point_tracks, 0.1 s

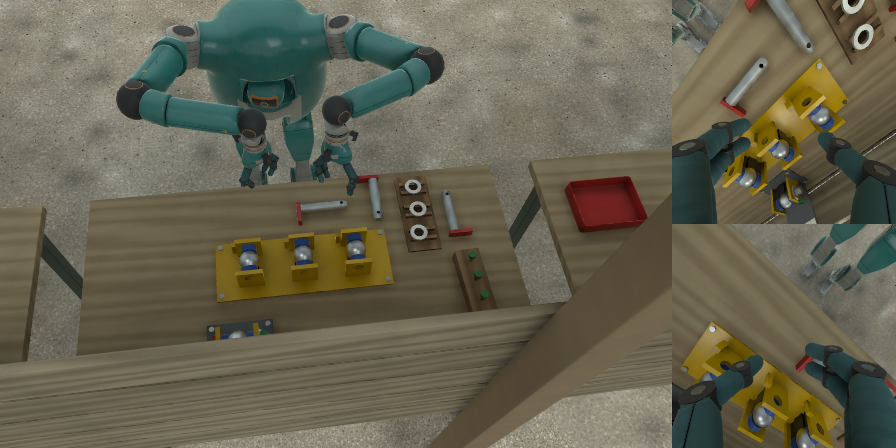R -211 -131 1643, -3 48 87, 64 -66 39, 45, tips 0 -31 145, 12 31 146, -12 31 147. L 2 -111 1601, 0 70 72, 76 47 -46, 74, tips 0 46 145, 12 -45 147, -12 -45 147. Base. Camera 1558, 2 -49 -87
0: (254.9, 150.2, 1.539)
1: (250.4, 183.3, 1.631)
2: (266.7, 168.4, 1.656)
3: (0.000, -0.031, 0.145)
4: (0.012, 0.031, 0.146)
5: (-0.012, 0.031, 0.147)
10: (335.8, 146.8, 1.515)
11: (349.1, 189.6, 1.579)
12: (322.8, 174.4, 1.622)
13: (0.000, 0.046, 0.145)
14: (0.012, -0.045, 0.147)
15: (-0.012, -0.045, 0.147)
base: (0.000, 0.000, 0.000)

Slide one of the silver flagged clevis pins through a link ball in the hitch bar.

0: (276.9, 155.3, 1.561)
1: (274.1, 189.5, 1.651)
2: (284.6, 171.8, 1.681)
3: (0.000, -0.032, 0.145)
4: (0.012, 0.031, 0.147)
10: (356.9, 138.4, 1.525)
11: (366.7, 181.3, 1.593)
12: (344.4, 162.1, 1.640)
13: (0.000, 0.047, 0.145)
